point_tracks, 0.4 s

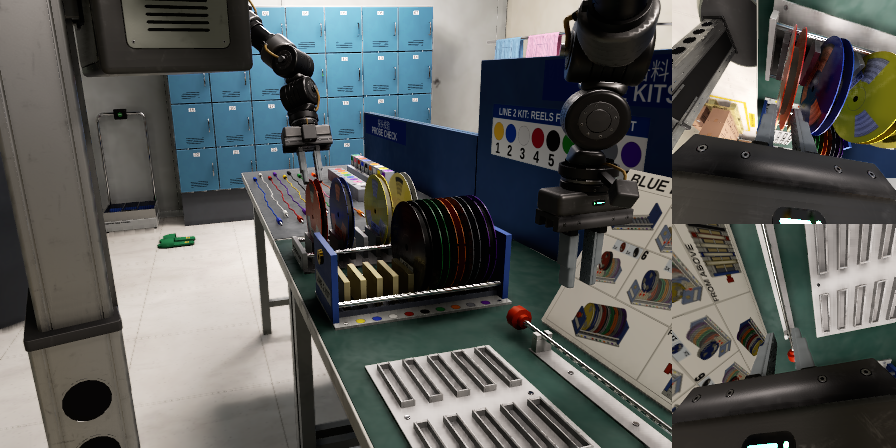R 324 69 698, 4 96 28, -97 10 -23, 22. L -54 -105 1189, 16 96 -22, 97 -10 23, 20. Base. Camera 413, -3 -96 -28
0: (585.4, 187.3, 0.664)
1: (589.9, 272.8, 0.703)
2: (562.8, 276.8, 0.693)
10: (304.1, 128.6, 1.216)
11: (320.2, 176.3, 1.194)
12: (302.9, 177.8, 1.185)
base: (0.000, 0.000, 0.000)

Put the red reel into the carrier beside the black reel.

0: (585.7, 187.4, 0.665)
1: (590.1, 273.0, 0.703)
2: (563.1, 276.9, 0.693)
10: (304.4, 135.3, 1.220)
11: (320.6, 183.0, 1.199)
12: (303.4, 184.5, 1.189)
